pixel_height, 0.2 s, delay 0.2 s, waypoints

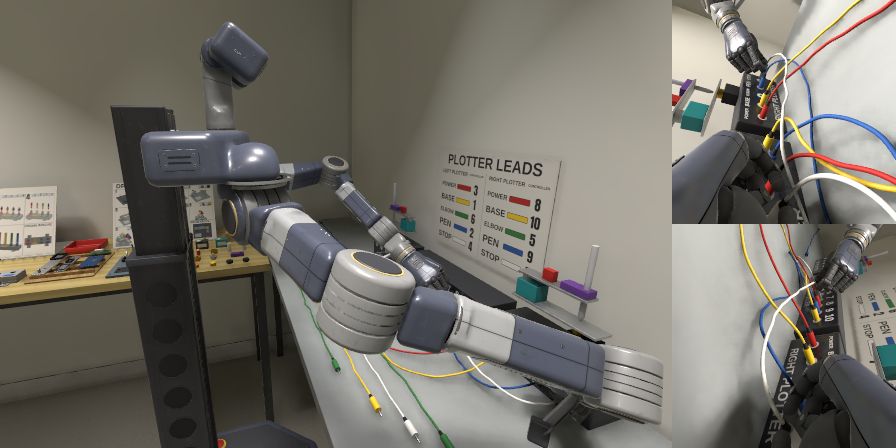R 372 444 470, 49 84 23, -30 -9 95, 6, tips 17 32 106, 18 62 108, 7 44 74, -10 41 65, -22 40 59. L 265 442 812, 54 84 0, -29 18 94, 6, tips 18 -32 107, 18 -62 108, 7 -43 74, -10 -40 66, -21 -39 60. Base. Camera 486, 0 27 96, 100 1 0

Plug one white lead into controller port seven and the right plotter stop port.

R559401042500499500494t500505500i500495500m500500500r500499501l501499501 L436301044500500500494t500495500i500505500m500501499r500500500l500500499 B500500500
